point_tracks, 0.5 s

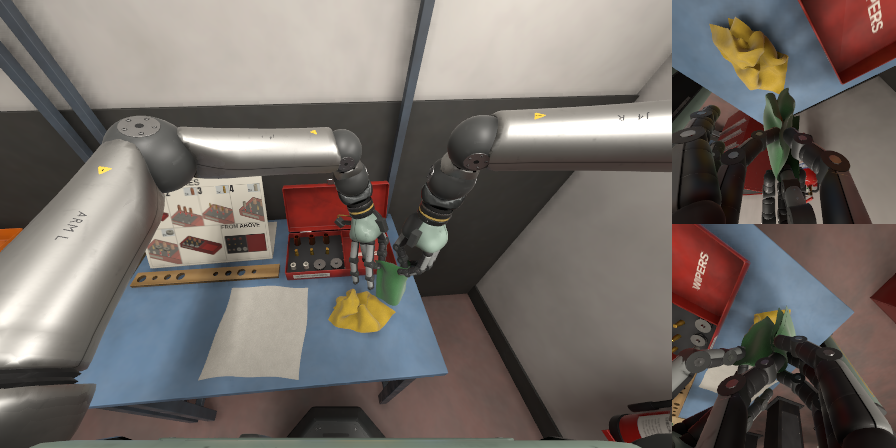R 172 101 536, -13 78 61, 69 51 -51, 0, tips 0 -8 146, 23 -1 145, 0 9 149, -23 -4 144. L 113 95 581, 35 83 44, 63 -55 55, 0, tips 0 8 146, 23 -78 145, 0 -10 148, -23 -78 145. Base. Head 0 45. Camera 669, 0 -70 -71
0: (425.5, 226.7, 0.462)
1: (403.2, 262.7, 0.541)
2: (410.4, 267.8, 0.531)
3: (0.000, -0.008, 0.146)
4: (0.023, -0.001, 0.145)
5: (0.000, 0.009, 0.149)
6: (-0.023, -0.004, 0.144)
10: (365.0, 221.0, 0.529)
11: (380.4, 257.0, 0.587)
12: (376.3, 262.0, 0.576)
13: (0.000, 0.008, 0.146)
14: (0.023, -0.078, 0.145)
15: (0.000, -0.010, 0.148)
16: (-0.023, -0.078, 0.145)
base: (0.000, 0.000, 0.000)
head: (0.000, 0.785)

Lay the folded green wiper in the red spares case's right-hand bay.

0: (423.6, 225.6, 0.471)
1: (401.2, 260.2, 0.552)
2: (407.4, 265.8, 0.540)
3: (0.000, 0.003, 0.140)
5: (0.000, -0.003, 0.145)
10: (358.9, 220.6, 0.518)
11: (374.5, 254.4, 0.586)
12: (371.7, 259.9, 0.573)
13: (0.000, -0.006, 0.140)
15: (0.000, 0.010, 0.139)
